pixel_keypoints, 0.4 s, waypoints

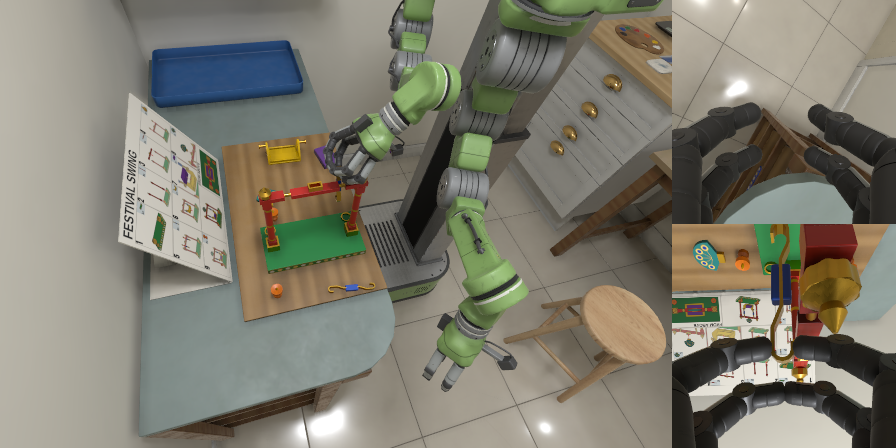R -9 -116 723, -73 52 45, 26 82 -52, 11, tips 18 -14 131, 18 13 131, -18 6 130, -18 -6 130. L 219 298 691, -13 79 60, -66 39 -65, 34, tips 18 25 147, 18 -25 147, -18 -25 146, -18 25 146. Base. Camera 813, 8 -54 -84

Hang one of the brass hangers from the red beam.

R544382505497427495500438503t500503498i500494497m500497498r500503498 L627665500601728503611705497t500500500i500500500m500500500r500500500 B500500500
